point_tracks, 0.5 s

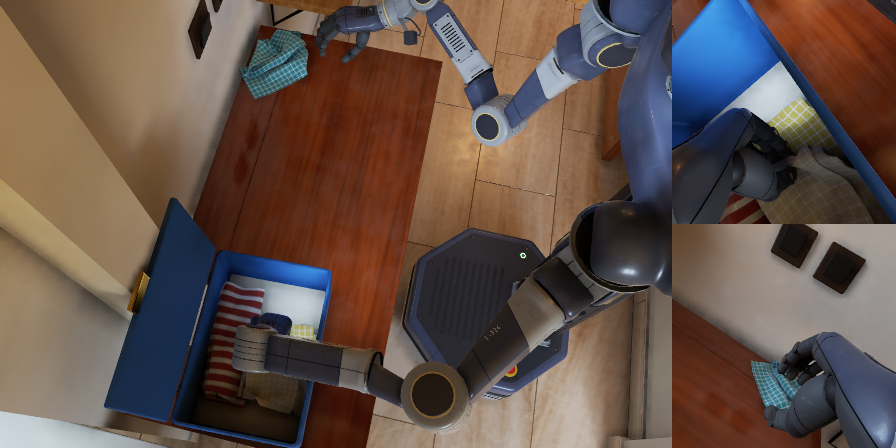R -3 -388 1349, -45 49 75, -89 -21 -40, 40, tips 15 19 124, 21 74 125, 4 75 125, -12 75 122, -28 77 109. L -115 258 1179, -8 67 74, -16 72 -67, 6, tips 15 -37 124, 21 -57 126, 4 -59 125, -13 -58 122, -29 -61 110. Base. Camera 1233, 2 -37 -93
0: (359.2, 12.8, 1.260)
1: (345.6, 56.9, 1.361)
2: (321.9, 48.2, 1.337)
3: (0.015, 0.019, 0.124)
4: (0.021, 0.074, 0.125)
5: (0.004, 0.075, 0.125)
6: (-0.012, 0.075, 0.122)
7: (-0.028, 0.077, 0.109)
10: (277.9, 319.8, 1.090)
11: (275.6, 358.5, 1.170)
12: (278.6, 347.2, 1.187)
13: (0.015, -0.037, 0.124)
14: (0.021, -0.057, 0.126)
15: (0.004, -0.059, 0.125)
16: (-0.013, -0.058, 0.122)
17: (-0.029, -0.061, 0.110)
base: (0.000, 0.000, 0.000)

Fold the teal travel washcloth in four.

0: (359.2, 12.8, 1.260)
1: (345.6, 56.9, 1.361)
2: (322.0, 48.2, 1.337)
10: (277.1, 321.1, 1.081)
11: (276.0, 356.6, 1.168)
12: (281.4, 334.0, 1.194)
13: (0.015, -0.025, 0.124)
14: (0.021, -0.068, 0.125)
15: (0.004, -0.069, 0.125)
16: (-0.013, -0.069, 0.122)
17: (-0.028, -0.071, 0.109)
